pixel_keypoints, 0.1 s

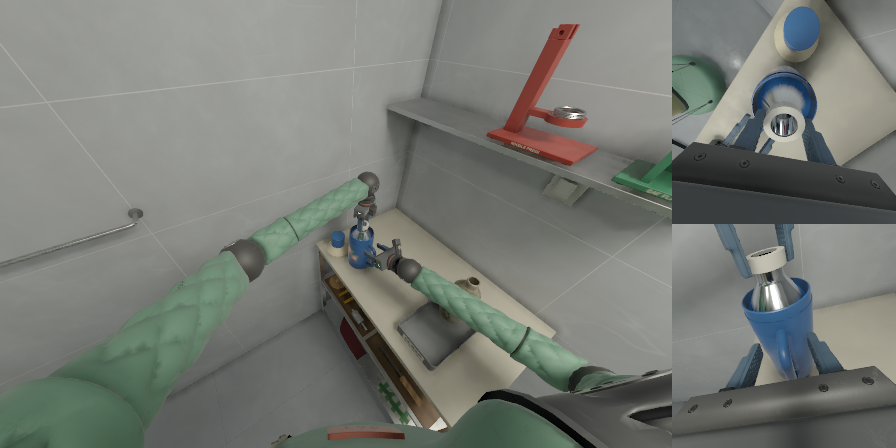R 161 111 978, -50 -28 82, 84 -37 39, 62. L 118 3 970, 1 73 68, 52 -59 62, 50. Base. Camera 915, 0 -73 -68

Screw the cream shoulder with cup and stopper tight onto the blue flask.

R555553500532539508540534492 L528468501532490512520511489 B500500500
